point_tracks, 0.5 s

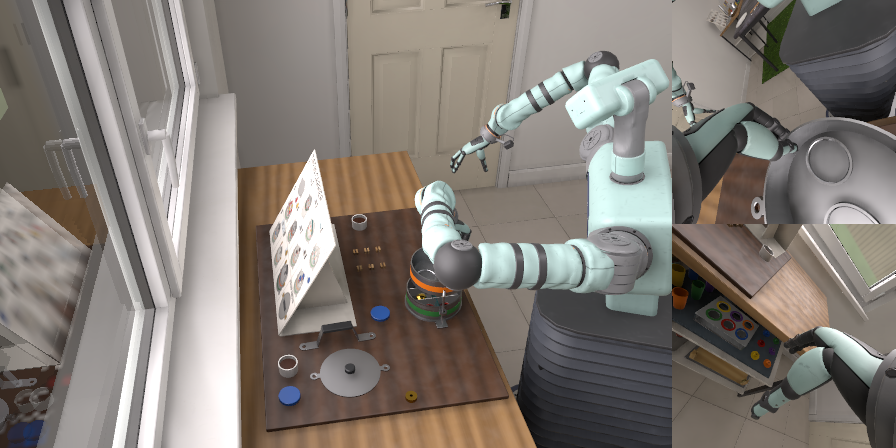R 422 -173 1990, 4 80 60, -100 1 7, 81, tips 13 -10 103, 18 89 104, 3 90 105. L 295 75 1568, -8 85 53, -79 27 -55, 0, tips 15 -36 104, 18 -43 104, 3 -42 105. Base. Camera 1954, -4 -79 -61
0: (472.1, 134.8, 1.918)
1: (485.0, 168.1, 1.987)
2: (452.7, 168.5, 1.994)
3: (0.013, -0.010, 0.103)
4: (0.018, 0.089, 0.104)
5: (0.003, 0.090, 0.105)
10: (462.7, 211.8, 1.505)
11: (451.0, 254.4, 1.562)
12: (456.5, 252.0, 1.574)
13: (0.015, -0.036, 0.104)
14: (0.018, -0.043, 0.104)
15: (0.003, -0.042, 0.105)
base: (0.000, 0.000, 0.000)

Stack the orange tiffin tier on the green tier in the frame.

0: (472.2, 135.0, 1.918)
1: (485.1, 168.3, 1.987)
2: (452.8, 168.7, 1.993)
10: (462.9, 215.1, 1.509)
11: (451.0, 257.4, 1.567)
12: (456.4, 255.0, 1.578)
13: (0.020, -0.081, 0.066)
14: (0.015, -0.015, 0.083)
15: (0.005, -0.024, 0.093)
base: (0.000, 0.000, -0.001)
